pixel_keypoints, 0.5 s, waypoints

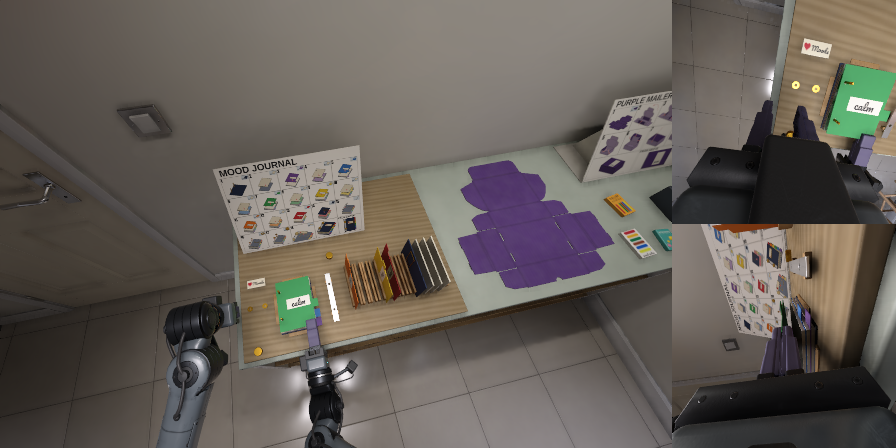R -70 286 794, -22 -84 50, 8 50 86, 0. L -279 233 717, -5 23 97, 98 -19 10, 30. Base. Head 0 62. Camera 1689, 0 -47 -88

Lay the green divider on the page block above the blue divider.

R482716501474646496475649507 L374639500 B500500500
